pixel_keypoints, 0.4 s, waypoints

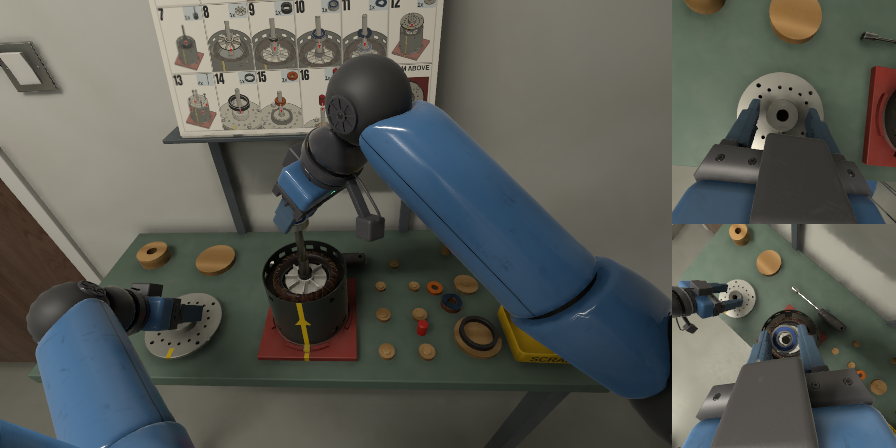R -59 -15 458, -39 41 82, 65 -51 56, 39. L -298 166 587, 8 27 96, 100 0 -8, 66. Base. Camera 1314, -5 -77 -64

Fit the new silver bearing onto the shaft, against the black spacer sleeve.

R489425514447503517471479505 L297631500 B500500500
